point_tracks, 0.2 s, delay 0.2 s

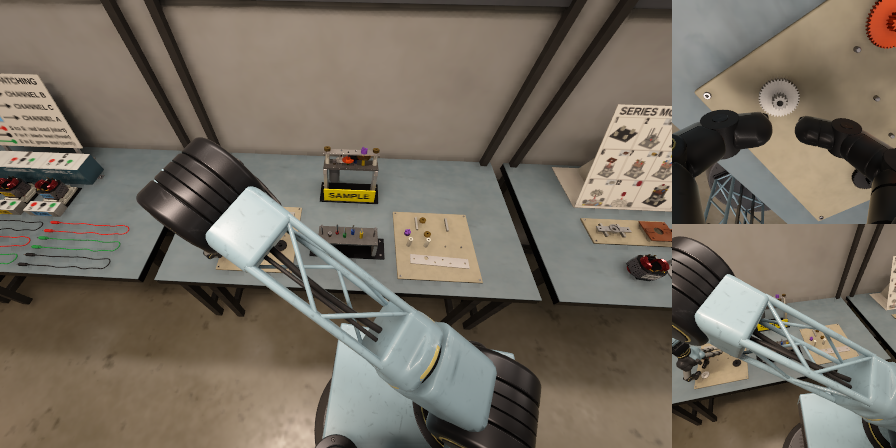R -383 80 1002, 4 52 86, 61 -69 38, 16, tips 0 -21 158, 30 122 159, 0 18 160, -30 125 157. Base. Camera 1791, 0 -57 -82
0: (215.3, 228.5, 0.900)
1: (225.2, 248.7, 0.995)
2: (232.8, 241.5, 1.009)
3: (0.000, -0.021, 0.158)
4: (0.030, 0.122, 0.159)
5: (0.000, 0.018, 0.160)
6: (-0.030, 0.125, 0.157)
base: (0.000, 0.000, 0.000)

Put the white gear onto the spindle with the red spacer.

0: (217.3, 231.3, 0.915)
1: (226.7, 251.1, 1.010)
2: (234.3, 244.0, 1.025)
3: (0.000, -0.022, 0.158)
4: (0.030, 0.125, 0.156)
5: (0.000, 0.019, 0.160)
6: (-0.030, 0.124, 0.158)
